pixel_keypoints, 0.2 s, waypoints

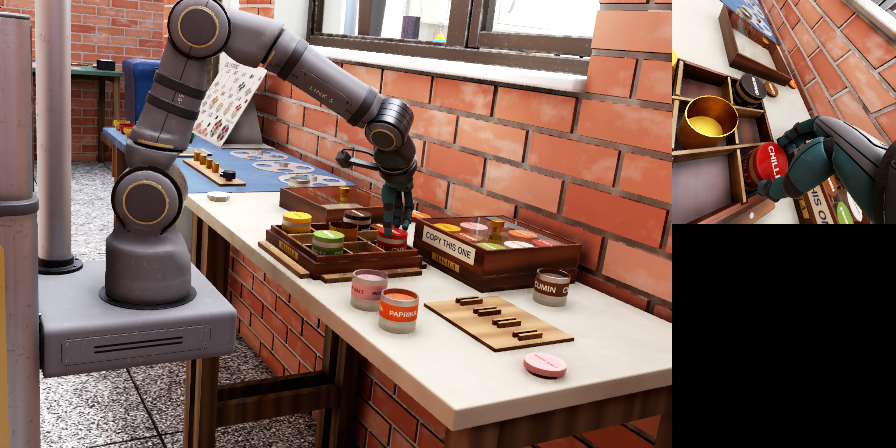R 102 5 1246, -6 96 26, 40 -21 89, 51, tips 13 6 104, 19 71 105, 3 69 106. Base. Camera 1175, 9 -96 -25

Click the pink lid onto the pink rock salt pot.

R570384480554495477574481484t500494500i499506500m500507500 B500500500
